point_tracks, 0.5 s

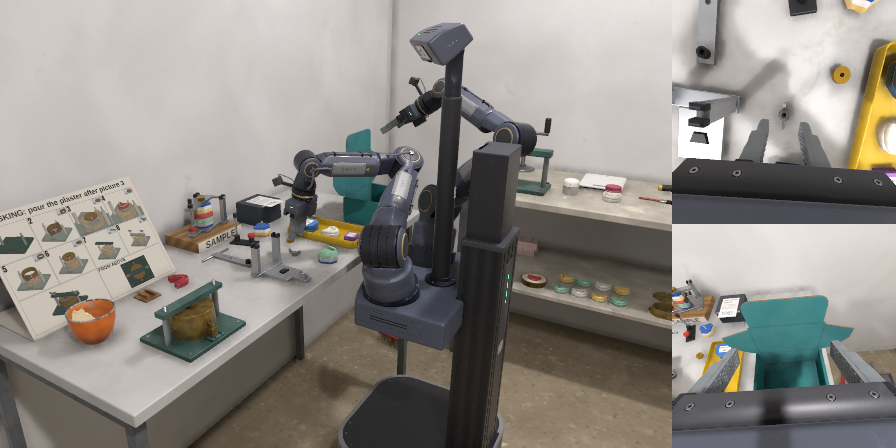R 191 -329 1839, -70 39 60, 52 -30 80, 110. L -119 28 1635, -18 88 44, 48 -31 82, 36. Base. Camera 677, -1 -94 -35
0: (419.5, 107.3, 1.767)
1: (382.9, 129.0, 1.787)
2: (399.6, 122.8, 1.891)
10: (301.2, 196.4, 1.582)
11: (300.2, 229.4, 1.658)
12: (290.3, 235.5, 1.612)
base: (0.000, 0.000, 0.000)

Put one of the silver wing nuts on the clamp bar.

0: (419.4, 107.3, 1.767)
1: (382.8, 129.0, 1.787)
2: (399.6, 122.8, 1.891)
10: (299.9, 209.8, 1.598)
11: (299.0, 241.9, 1.674)
12: (289.1, 248.3, 1.628)
